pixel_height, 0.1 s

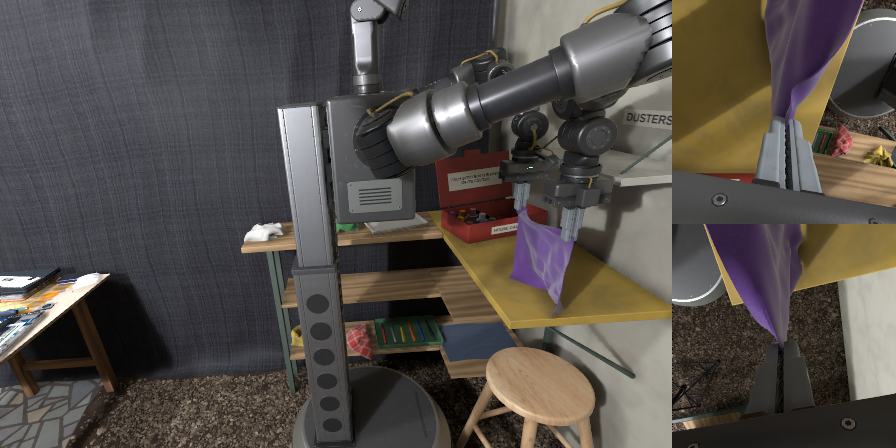R 472 326 683, 0 100 0, 100 0 0, 3. L 472 326 892, 0 100 0, -100 0 0, 2. Base. Camera 548, -3 36 93, 100 8 0

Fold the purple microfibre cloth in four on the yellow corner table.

R568234222500500500499 L519204222500500500501 B500500500
